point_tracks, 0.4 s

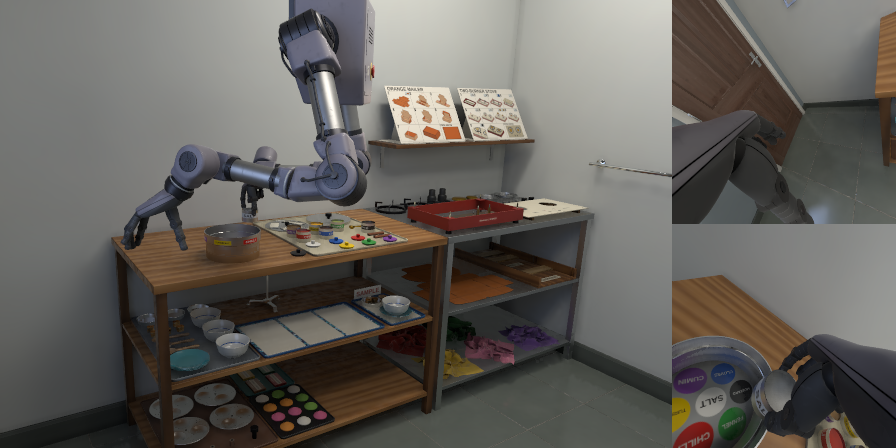R -307 -50 1964, -3 96 26, -50 -24 83, 34, tips 15 14 124, 23 80 125, 5 45 63, -12 43 55, -28 40 51. L -408 46 1266, -3 97 24, 99 6 -13, 96, tips 15 12 123, 26 -105 124, 5 -106 125, -16 -106 122, -40 -102 103. Base. Camera 593, 3 -97 -24
0: (248.8, 176.0, 1.933)
1: (251.9, 210.8, 1.942)
2: (246.4, 207.5, 1.987)
3: (0.015, 0.014, 0.124)
4: (0.023, 0.080, 0.125)
5: (0.005, 0.045, 0.063)
6: (-0.012, 0.043, 0.055)
7: (-0.028, 0.040, 0.051)
10: (155.4, 191.6, 1.237)
11: (182.0, 244.5, 1.258)
12: (134.3, 241.3, 1.273)
13: (0.015, 0.012, 0.123)
14: (0.026, -0.105, 0.124)
15: (0.005, -0.106, 0.125)
16: (-0.016, -0.106, 0.122)
17: (-0.040, -0.102, 0.103)
base: (0.000, 0.000, 0.000)

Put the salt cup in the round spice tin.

0: (232.1, 181.0, 1.898)
1: (235.4, 215.8, 1.915)
2: (229.5, 213.6, 1.942)
3: (0.017, 0.028, 0.122)
4: (0.022, 0.064, 0.123)
7: (-0.027, 0.039, 0.052)
10: (155.3, 191.6, 1.237)
11: (182.0, 244.5, 1.258)
12: (134.2, 241.2, 1.273)
